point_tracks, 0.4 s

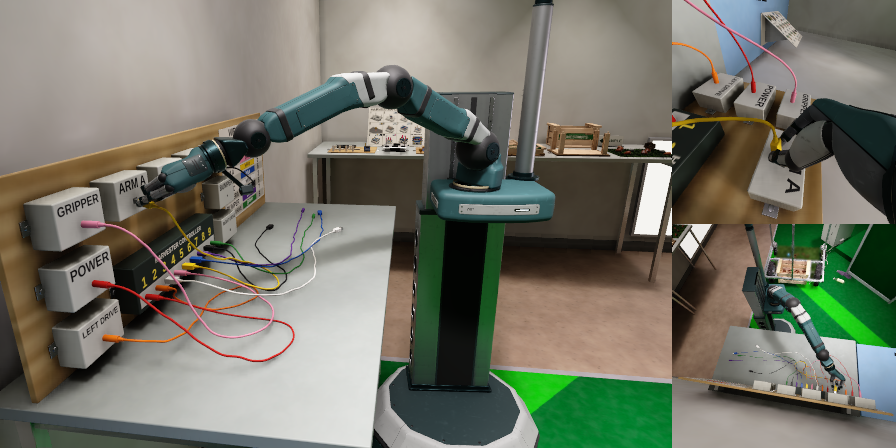R -362 -45 873, -84 46 29, -23 18 -96, 3, tips 16 33 125, 16 58 126, 7 44 63. Base. Camera 491, -1 -95 -31
0: (192.8, 168.8, 0.838)
1: (149.3, 198.8, 0.884)
2: (141.6, 200.4, 0.862)
3: (0.016, 0.033, 0.125)
4: (0.016, 0.058, 0.126)
5: (0.007, 0.044, 0.063)
base: (0.000, 0.000, 0.000)

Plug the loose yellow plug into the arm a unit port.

0: (192.4, 167.9, 0.840)
1: (148.4, 198.0, 0.884)
2: (141.8, 199.3, 0.865)
3: (0.016, 0.049, 0.119)
4: (0.018, 0.041, 0.119)
